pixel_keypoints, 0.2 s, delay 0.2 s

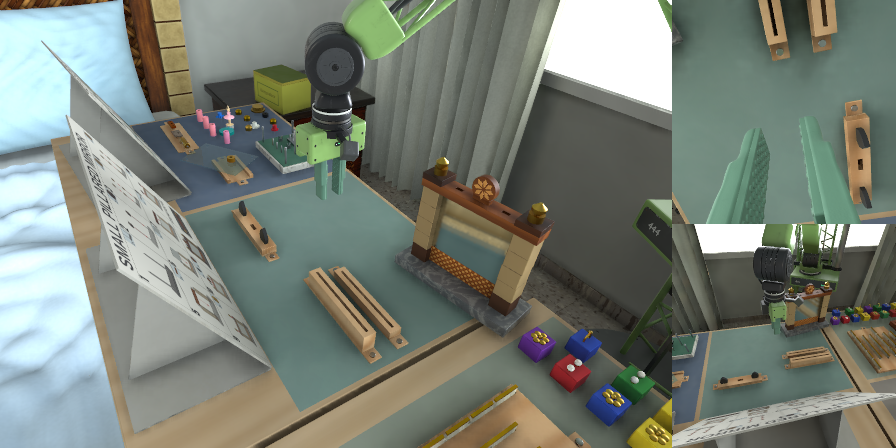R -12 -51 794, -4 81 58, -81 32 -49, 24. Base. Camera 585, 4 -81 -59

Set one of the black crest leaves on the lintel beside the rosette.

R451401565462480558442490561 B500500500
